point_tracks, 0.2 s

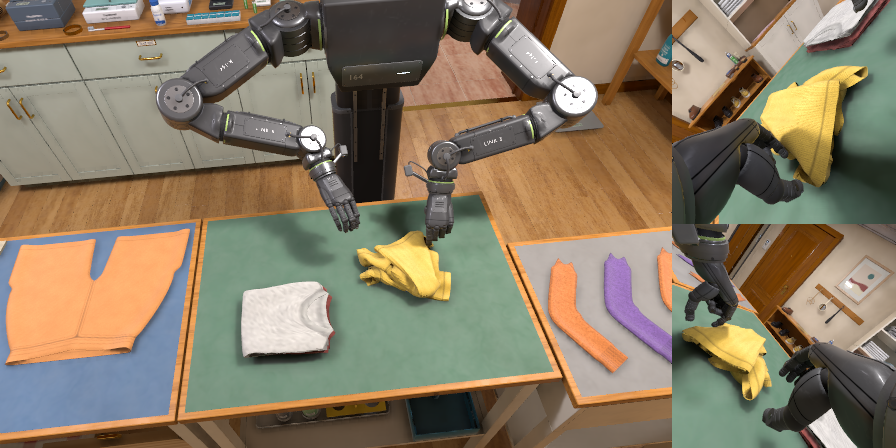R 29 -8 1041, 20 83 52, 45 40 -80, 44, tips 13 11 104, 18 67 105, 3 68 105, -10 68 102, -24 70 91. L 230 28 1082, 4 64 77, 12 -76 63, 20, tips 13 -16 104, 13 -61 105, 5 -37 62, -8 -34 55, -17 -33 50. Base. Camera 1695, -4 -64 -77
0: (337.0, 174.7, 0.978)
1: (341.0, 214.4, 1.066)
2: (353.6, 224.8, 1.015)
3: (0.013, 0.011, 0.104)
4: (0.018, 0.067, 0.105)
5: (0.003, 0.068, 0.105)
6: (-0.010, 0.068, 0.102)
7: (-0.024, 0.070, 0.091)
10: (434.8, 201.2, 0.990)
11: (428.1, 228.1, 1.095)
12: (428.4, 240.7, 1.069)
13: (0.013, -0.016, 0.104)
14: (0.013, -0.061, 0.105)
15: (0.005, -0.037, 0.062)
16: (-0.008, -0.034, 0.055)
17: (-0.017, -0.033, 0.050)
base: (0.000, 0.000, 0.000)

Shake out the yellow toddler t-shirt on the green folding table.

10: (434.2, 202.9, 0.994)
11: (427.6, 230.3, 1.097)
12: (427.9, 241.3, 1.075)
13: (0.013, -0.021, 0.104)
14: (0.013, -0.056, 0.104)
15: (0.006, -0.037, 0.062)
17: (-0.018, -0.033, 0.050)
